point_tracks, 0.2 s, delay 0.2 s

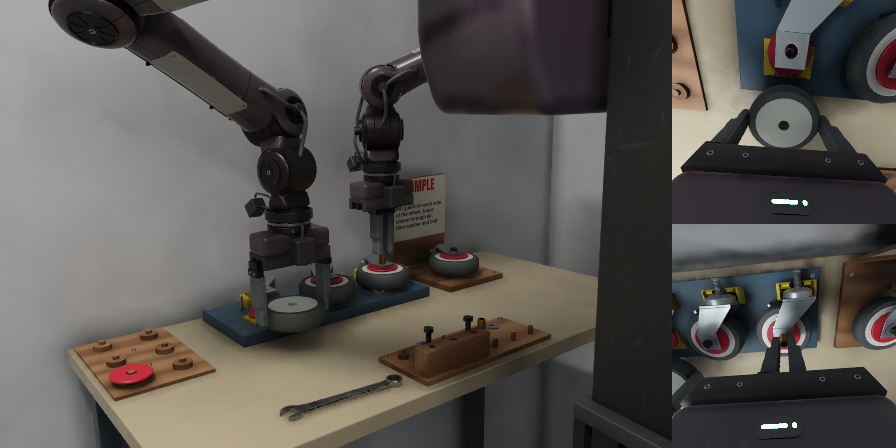R 83 41 1129, 3 98 20, 81 -14 57, 10. L -64 127 932, 3 98 20, 81 -14 57, 96. Base. Camera 1202, -3 -98 -20
0: (380.5, 179.5, 1.105)
1: (374.8, 247.0, 1.120)
2: (387.7, 244.4, 1.137)
10: (288.5, 229.3, 0.908)
11: (324.0, 300.1, 0.964)
12: (257.6, 316.8, 0.899)
base: (0.000, 0.000, 0.000)

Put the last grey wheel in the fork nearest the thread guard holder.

0: (380.4, 179.7, 1.105)
1: (376.8, 246.6, 1.124)
2: (385.4, 244.9, 1.135)
10: (283.8, 229.5, 0.919)
11: (317.5, 299.8, 0.974)
12: (254.9, 315.4, 0.912)
